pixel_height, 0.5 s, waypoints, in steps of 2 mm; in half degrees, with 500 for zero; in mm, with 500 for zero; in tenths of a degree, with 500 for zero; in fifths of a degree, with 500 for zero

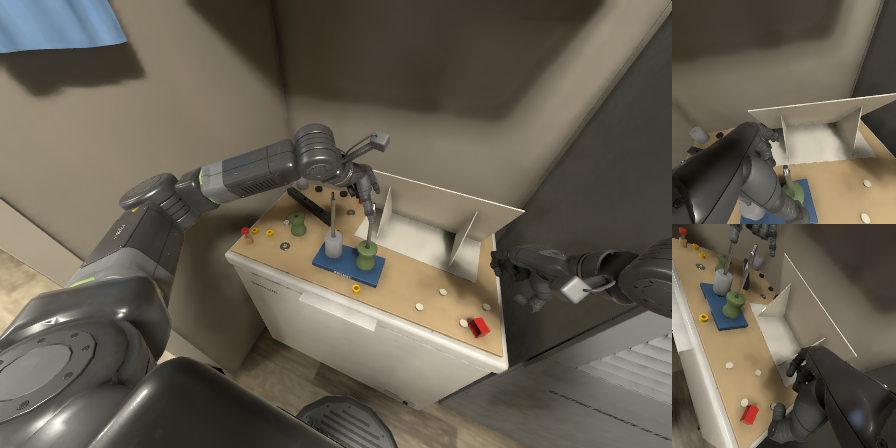R 342 406 234, 0 100 0, -17 0 99, 26, tips 16 18 107, 17 75 108, 6 43 74, -10 40 66, -21 39 60. L 93 343 424, 46 88 -13, -24 -2 -97, 72, tips 15 12 123, 15 -106 124, 6 -43 76, -10 -40 67, -22 -39 61. Base. Head 23 44. Camera 1480, 0 70 72, 100 0 0

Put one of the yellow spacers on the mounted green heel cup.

R505287537500500500501t500500500i500500500m500500500r500500500l500500500 L359207564500481500465t501473485i499520494m500500500r500500500l501499498 B500500500
